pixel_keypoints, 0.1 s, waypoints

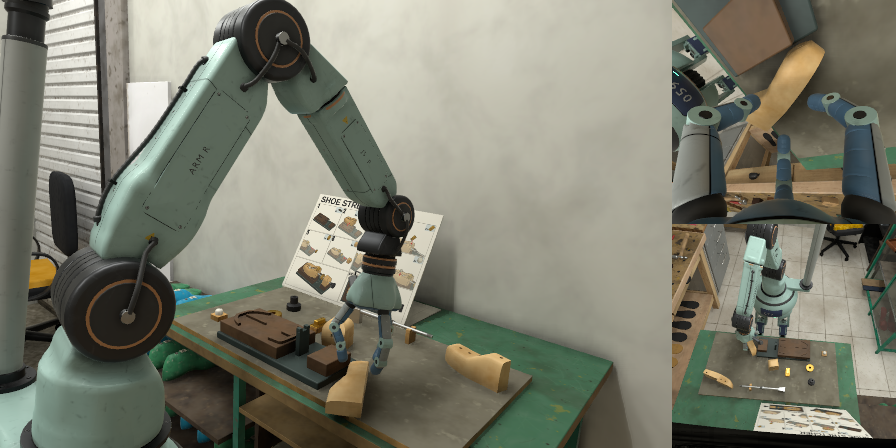R 52 233 836, -14 99 2, 98 14 -13, 62, tips 0 -39 147, 34 19 147, -34 19 147. Base. Camera 465, 5 -98 -20

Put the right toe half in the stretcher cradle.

R534613499504709498547721500t500500500i500500500m500500500 B500500500
